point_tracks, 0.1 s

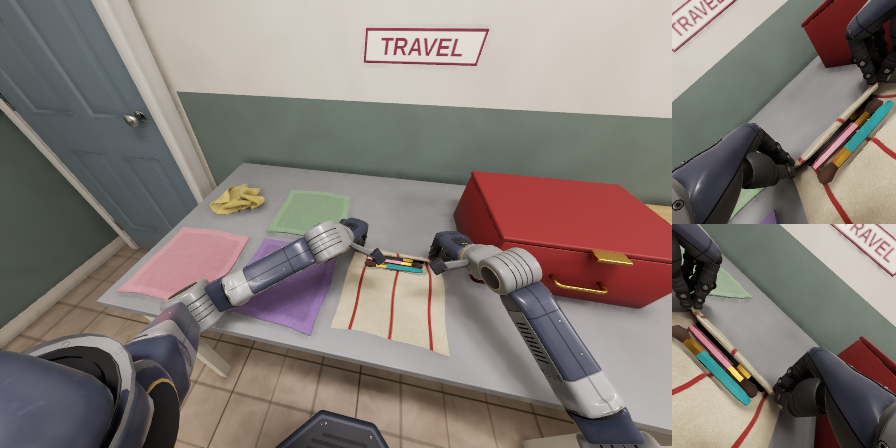R 276 94 626, -2 53 85, -6 -85 52, 0, tips 15 41 125, 22 51 126, 4 48 125, -13 47 122, -28 49 110. L 67 66 657, 12 55 83, -43 78 -45, 0, tips 17 -41 126, 22 -54 127, 7 -48 126, -12 -47 121, -28 -49 110. Base. Head 12 43. Camera 1335, 0 -73 -68
0: (453.7, 236.4, 0.524)
1: (434.7, 260.2, 0.620)
2: (432.6, 253.5, 0.631)
3: (0.015, 0.041, 0.125)
4: (0.022, 0.051, 0.126)
5: (0.004, 0.048, 0.125)
6: (-0.013, 0.047, 0.122)
7: (-0.028, 0.049, 0.110)
10: (355.8, 222.9, 0.558)
11: (356.3, 248.2, 0.653)
12: (359.0, 242.6, 0.662)
13: (0.017, -0.041, 0.126)
14: (0.022, -0.054, 0.127)
15: (0.007, -0.048, 0.126)
16: (-0.012, -0.047, 0.121)
17: (-0.028, -0.049, 0.110)
base: (0.000, 0.000, 0.000)
head: (0.202, 0.744)

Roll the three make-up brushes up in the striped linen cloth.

0: (453.8, 237.6, 0.522)
1: (434.6, 260.9, 0.619)
2: (432.6, 254.2, 0.630)
3: (0.020, 0.076, 0.105)
4: (0.018, 0.029, 0.115)
5: (0.005, 0.039, 0.120)
7: (-0.028, 0.050, 0.110)
10: (355.7, 224.0, 0.556)
11: (356.2, 248.8, 0.652)
12: (358.9, 243.2, 0.661)
13: (0.020, -0.082, 0.105)
14: (0.019, -0.029, 0.115)
15: (0.005, -0.037, 0.120)
16: (-0.012, -0.047, 0.122)
17: (-0.028, -0.050, 0.110)
